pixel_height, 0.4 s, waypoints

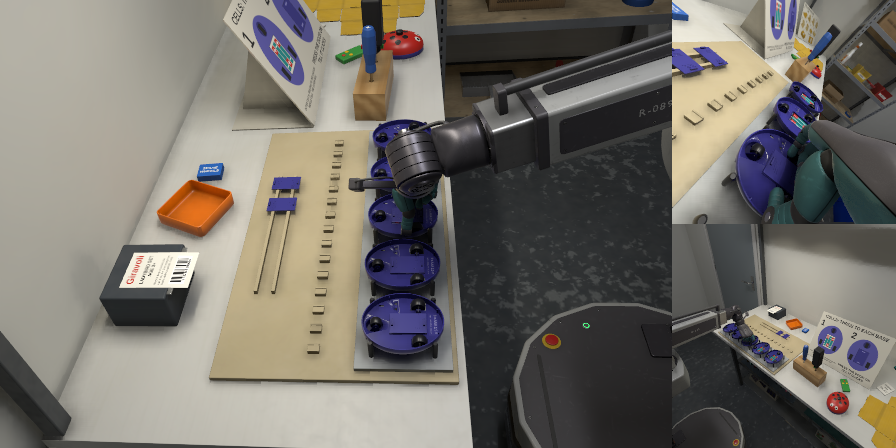R 51 736 770, -1 100 -5, 10 5 99, 24, tips 16 17 107, 16 77 105, 7 35 81, -8 29 72, -18 31 64. Base. Camera 778, -7 69 72, 100 10 0

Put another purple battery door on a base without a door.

R405215043500500500499t500501499i500500500m499501504r499501504l500501505 B500500500
